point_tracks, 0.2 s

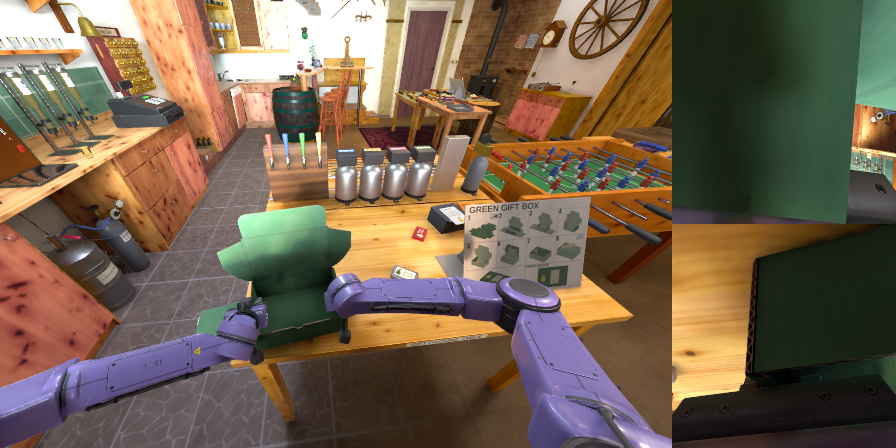R 12 237 682, -7 39 92, -98 14 -14, 15. L -236 233 653, -17 0 99, -98 15 -16, 15. Base. Camera 638, 0 -78 -62
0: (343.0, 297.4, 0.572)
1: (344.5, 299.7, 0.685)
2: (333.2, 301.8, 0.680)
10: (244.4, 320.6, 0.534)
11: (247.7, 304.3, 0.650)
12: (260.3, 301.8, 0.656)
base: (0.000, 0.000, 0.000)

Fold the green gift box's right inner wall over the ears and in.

0: (344.7, 294.8, 0.572)
1: (342.3, 297.1, 0.685)
2: (335.9, 298.2, 0.682)
10: (244.8, 320.5, 0.539)
11: (247.9, 304.2, 0.654)
12: (260.4, 301.7, 0.660)
base: (0.000, 0.000, 0.001)
